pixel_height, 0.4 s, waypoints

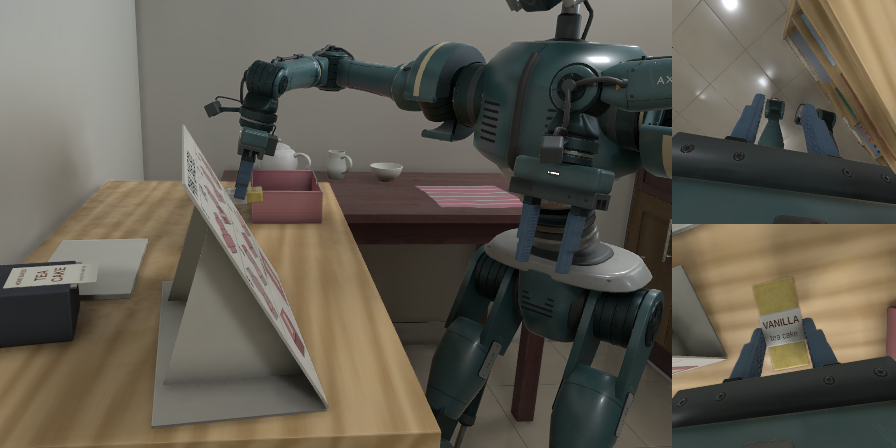R -171 282 1178, -23 97 -3, -14 0 99, 44. L 270 258 760, -14 98 -13, -70 0 72, 44. Base. Camera 405, 1 28 96, 100 -3 0

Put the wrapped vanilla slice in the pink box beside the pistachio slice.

R283182124500499497499 L542257147 B500500500
